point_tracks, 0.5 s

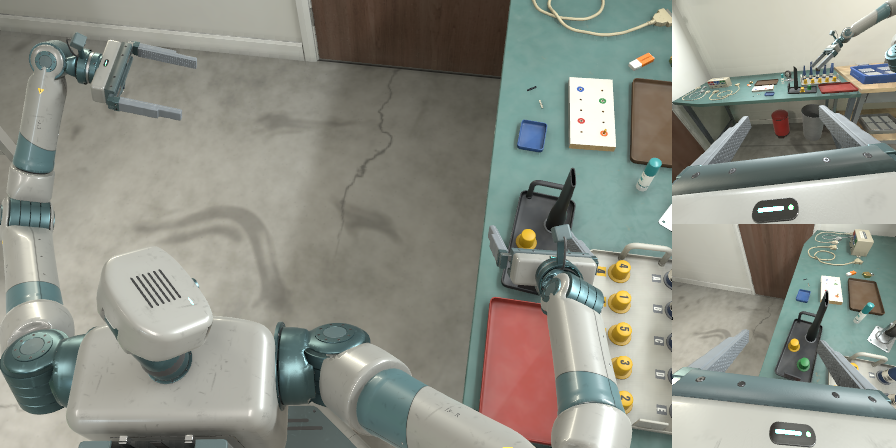R 357 23 1245, 3 -36 93, 100 7 -1, 128. L -307 -275 1370, 98 19 11, -11 85 -51, 128. Camera 2213, -8 -49 -87
0: (546.7, 262.3, 1.133)
1: (489.5, 232.6, 1.246)
2: (570.4, 238.2, 1.245)
10: (122.3, 73.7, 1.357)
11: (174.0, 114.7, 1.332)
12: (190.4, 59.8, 1.408)

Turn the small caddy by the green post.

0: (550.8, 266.9, 1.171)
1: (500.3, 243.4, 1.294)
2: (579.6, 255.3, 1.279)
10: (122.3, 73.6, 1.357)
11: (174.0, 114.6, 1.332)
12: (190.5, 59.7, 1.408)
